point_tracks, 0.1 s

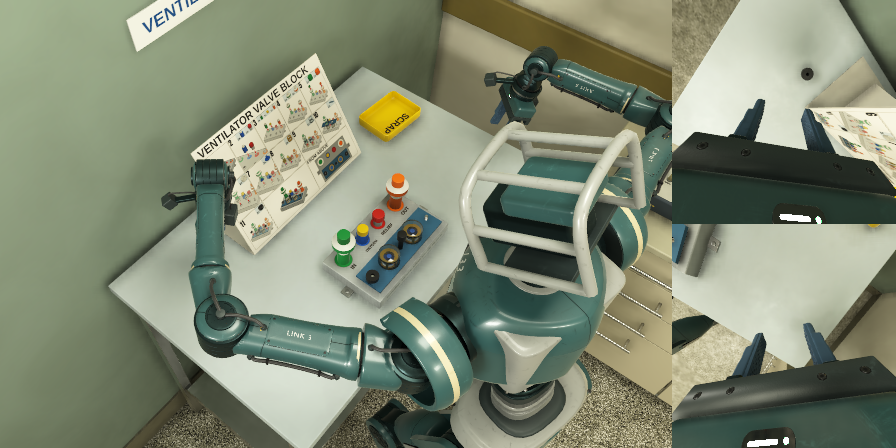R 402 -235 1566, -24 57 78, -10 -82 57, 53. L -254 29 1349, -10 57 81, 13 -80 58, 52. Base. Camera 1299, -1 -58 -82
0: (520.9, 92.0, 1.472)
1: (501.8, 138.9, 1.545)
2: (494.5, 117.1, 1.587)
10: (212.4, 203.1, 1.252)
11: (219.7, 223.2, 1.370)
12: (211.5, 250.9, 1.328)
base: (0.000, 0.000, 0.000)

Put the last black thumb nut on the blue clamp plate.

0: (520.8, 91.9, 1.472)
1: (501.7, 138.8, 1.545)
2: (494.4, 117.0, 1.586)
10: (195.3, 194.2, 1.280)
11: (204.3, 215.1, 1.398)
12: (200.5, 242.2, 1.356)
